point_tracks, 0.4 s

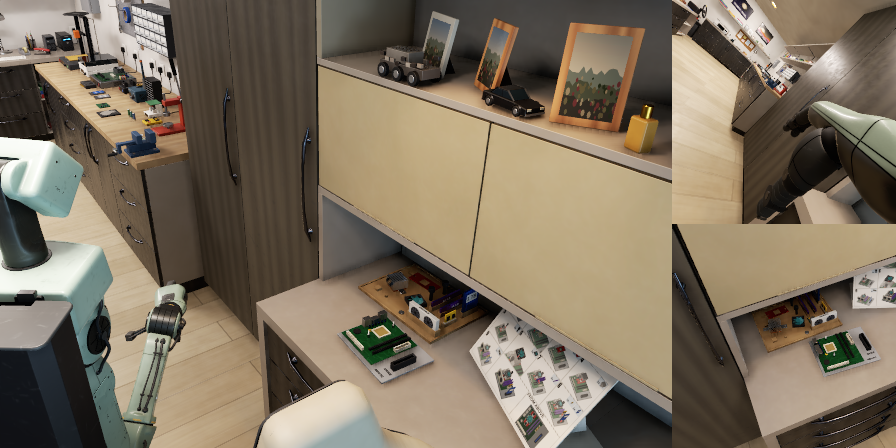R -467 262 1607, 0 52 85, -25 -83 51, 115, tips 19 -13 147, 30 125 149, 8 126 150, -13 48 80. Base. Camera 1148, 1 -88 -47
0: (162.2, 296.9, 1.505)
1: (175.6, 335.7, 1.573)
2: (171.0, 293.0, 1.641)
3: (0.019, -0.013, 0.147)
4: (0.030, 0.125, 0.149)
5: (0.008, 0.126, 0.150)
6: (-0.013, 0.048, 0.080)
base: (0.000, 0.000, 0.000)

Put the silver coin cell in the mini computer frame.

0: (162.8, 296.9, 1.506)
1: (176.1, 335.8, 1.574)
2: (171.4, 293.2, 1.642)
3: (0.019, -0.013, 0.148)
base: (0.065, -0.003, -0.088)
